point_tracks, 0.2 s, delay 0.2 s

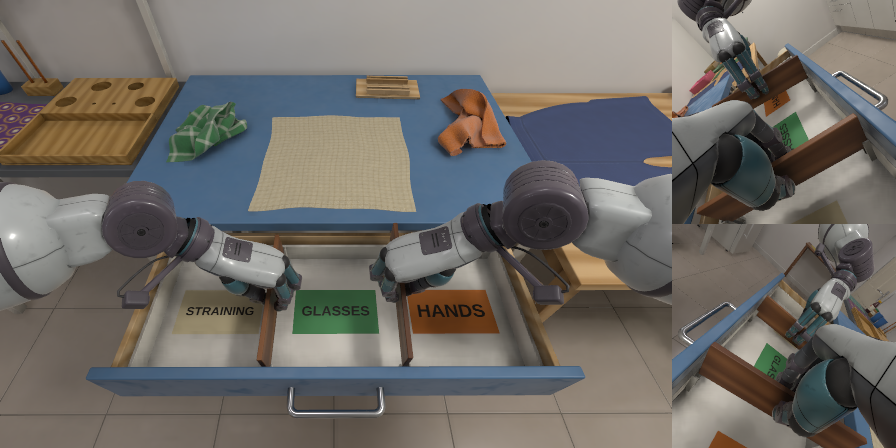R 109 108 554, -7 54 84, -100 -4 -6, 2, tips 21 46 153, 33 69 154, 8 69 154. L -114 132 585, 10 60 79, -99 9 6, 2, tips 21 -48 153, 34 -70 154, 10 -71 154. Base. Head 0 50. Camera 599, 0 -64 -77
0: (420.4, 255.1, 0.453)
1: (406.2, 287.6, 0.554)
2: (393.2, 287.2, 0.553)
3: (0.021, 0.046, 0.153)
4: (0.033, 0.069, 0.154)
5: (0.008, 0.069, 0.154)
10: (250.0, 262.9, 0.490)
11: (264.6, 297.5, 0.585)
12: (276.8, 296.5, 0.584)
13: (0.021, -0.048, 0.153)
14: (0.034, -0.070, 0.154)
15: (0.010, -0.071, 0.154)
base: (0.000, 0.000, 0.000)
head: (-0.001, 0.874)

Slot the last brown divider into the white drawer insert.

0: (418.6, 260.4, 0.460)
1: (404.5, 291.7, 0.561)
2: (393.0, 291.4, 0.560)
3: (0.024, 0.071, 0.143)
4: (0.031, 0.056, 0.149)
5: (0.007, 0.057, 0.148)
10: (250.1, 263.8, 0.488)
11: (265.3, 298.3, 0.584)
12: (276.4, 297.4, 0.583)
13: (0.024, -0.071, 0.145)
14: (0.031, -0.059, 0.149)
15: (0.008, -0.061, 0.149)
head: (-0.001, 0.873)
